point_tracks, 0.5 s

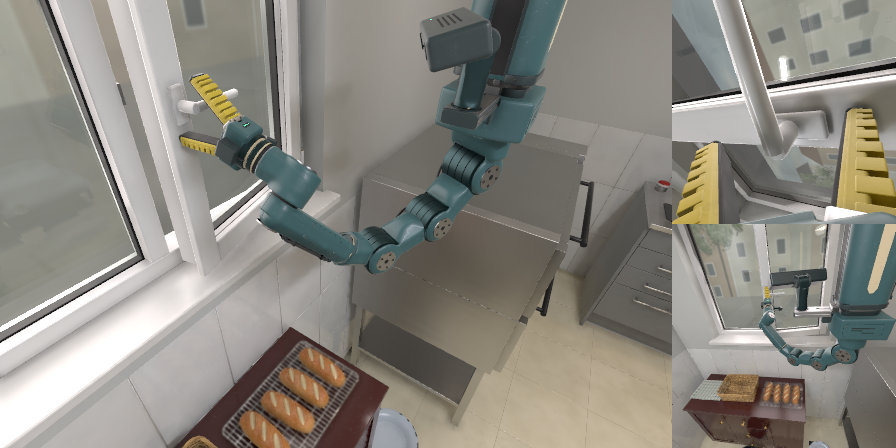R -260 -205 620, -82 -57 1, -43 63 65, 92. Base. Camera 1972, 4 -81 -58
0: (243.5, 145.4, 0.618)
1: (193.2, 78.5, 0.584)
2: (183.2, 132.2, 0.656)
base: (0.000, 0.000, 0.000)

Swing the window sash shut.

0: (208.6, 139.8, 0.633)
1: (159.7, 73.6, 0.602)
2: (156.2, 125.4, 0.679)
